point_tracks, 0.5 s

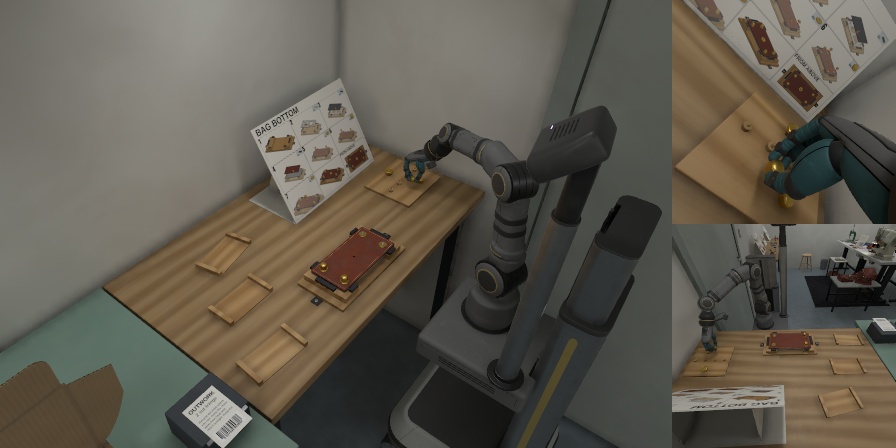R 241 -145 1636, 0 76 65, -73 -45 52, 9, tips 13 27 104, 21 48 106, 6 50 105. Base. Camera 1006, 1 -76 -65
0: (416.0, 143.7, 1.558)
1: (415.8, 178.5, 1.628)
2: (408.3, 174.7, 1.644)
3: (0.013, 0.027, 0.104)
4: (0.021, 0.048, 0.106)
5: (0.006, 0.050, 0.105)
base: (0.000, 0.000, 0.000)

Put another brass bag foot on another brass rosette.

0: (409.0, 154.0, 1.485)
1: (408.4, 188.6, 1.560)
2: (401.9, 187.3, 1.565)
3: (0.014, 0.037, 0.101)
4: (0.019, 0.042, 0.104)
5: (0.005, 0.045, 0.103)
